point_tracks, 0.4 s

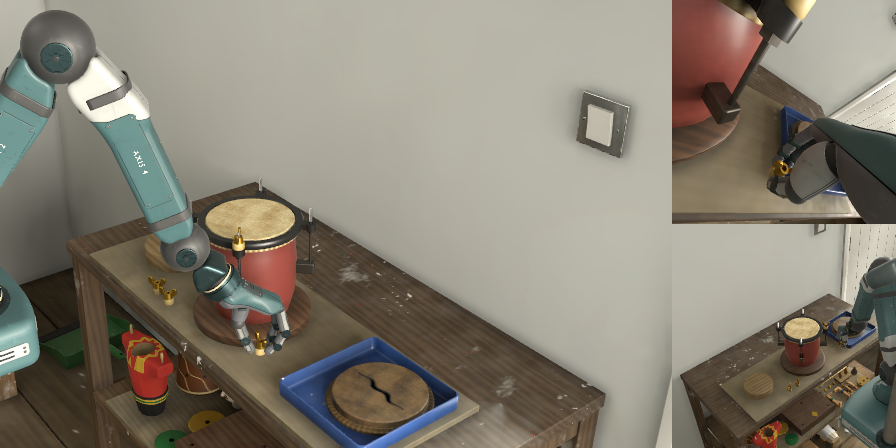R -127 202 1634, -2 88 47, 98 -7 18, 13, tips 15 32 124, 24 60 125, 6 60 125. Base. Camera 1029, 2 -88 -47
0: (257.5, 282.5, 1.577)
1: (248.8, 345.0, 1.631)
2: (268.7, 343.1, 1.637)
3: (0.015, 0.032, 0.124)
4: (0.024, 0.060, 0.125)
5: (0.006, 0.060, 0.125)
base: (0.000, 0.000, 0.000)

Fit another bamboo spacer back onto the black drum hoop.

0: (256.6, 231.1, 1.533)
1: (251.4, 296.8, 1.587)
2: (264.0, 295.7, 1.591)
3: (0.016, 0.040, 0.122)
4: (0.023, 0.055, 0.124)
5: (0.006, 0.056, 0.124)
